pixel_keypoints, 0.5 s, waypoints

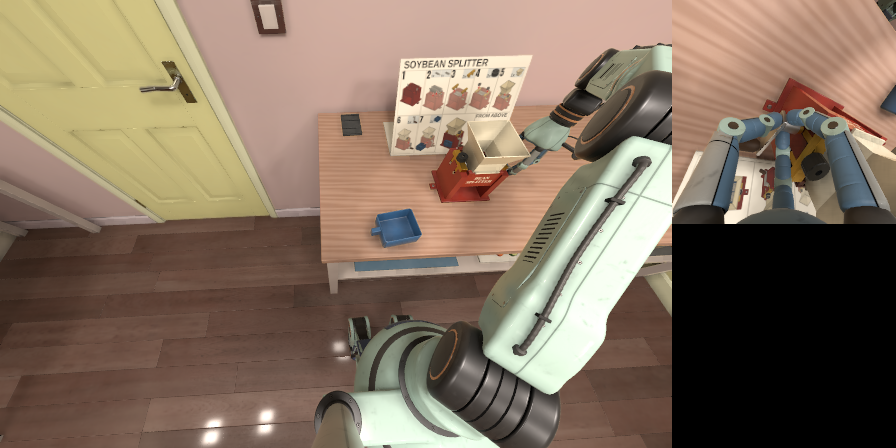R 518 -165 666, -21 58 78, -98 -9 -19, 10, tips 0 -11 145, 12 5 146, -15 6 146. Base. Camera 620, 0 -46 -89

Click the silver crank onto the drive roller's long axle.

R712361500681417503667414498t499525484i461486467m540483464 B500500500
